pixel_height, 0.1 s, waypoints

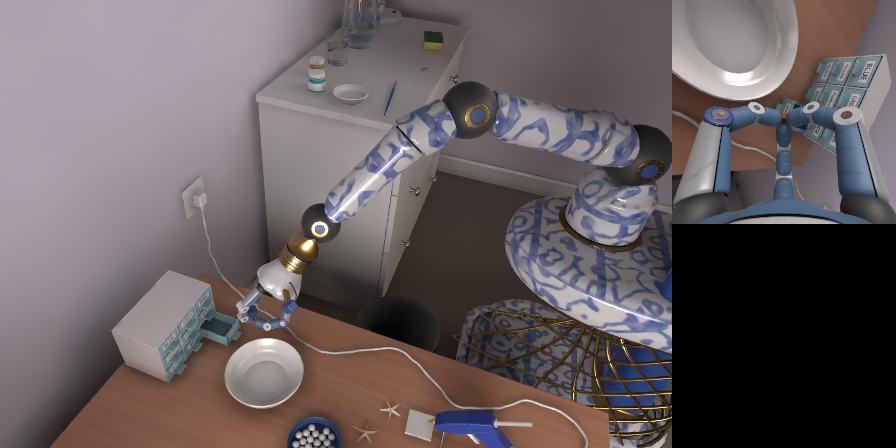R -141 760 591, -54 79 -29, -82 -42 39, 8, tips 0 -12 133, 11 6 133, -10 6 133. Camera 838, 2 65 76, 100 -4 0

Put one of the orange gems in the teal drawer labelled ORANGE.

R229318073496503505492t500503498i496497497m505498497
